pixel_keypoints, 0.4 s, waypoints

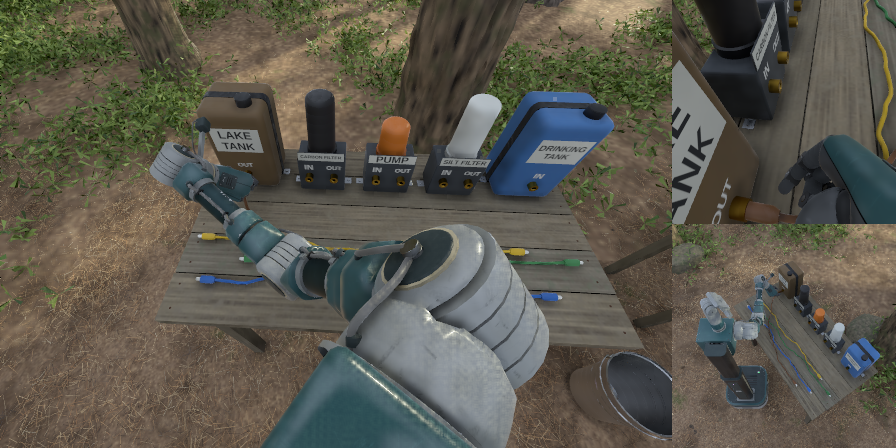R -264 -125 762, -19 -11 98, 93 30 21, 19, tips 14 24 124, 15 71 125, 7 44 71, -10 41 63, -22 40 58. Base. Head -53 56. Camera 1460, 0 -56 -83

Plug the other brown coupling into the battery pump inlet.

R450436428451435447466448439t500500500i500500500m500500503r500499503l501499502 B500500500
